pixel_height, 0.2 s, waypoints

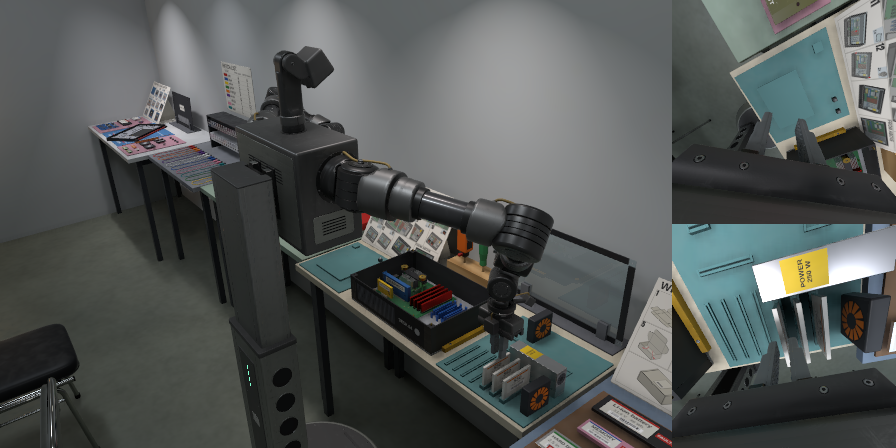R 363 949 1201, 0 100 0, 56 0 -83, 15. L -64 822 1914, 0 100 0, 100 0 -8, 33. Base. Camera 1054, -3 42 91, 100 7 0

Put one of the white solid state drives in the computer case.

R496352098 L333208232 B500500500
